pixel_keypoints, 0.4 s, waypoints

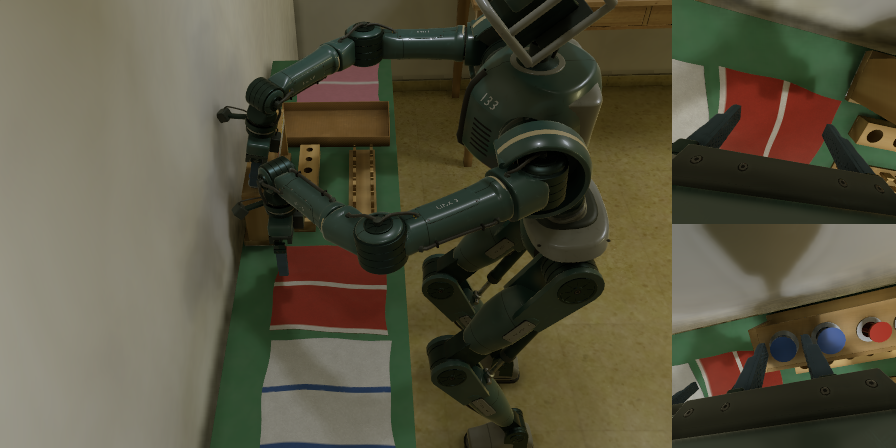R -181 -115 1583, -17 71 68, 2 -69 72, 45. L -108 56 1513, 3 73 69, 3 -69 73, 110. Base. Camera 1195, -4 -72 -69

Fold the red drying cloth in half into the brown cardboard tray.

R441345487434424487437396488 L445480503452514499448569508
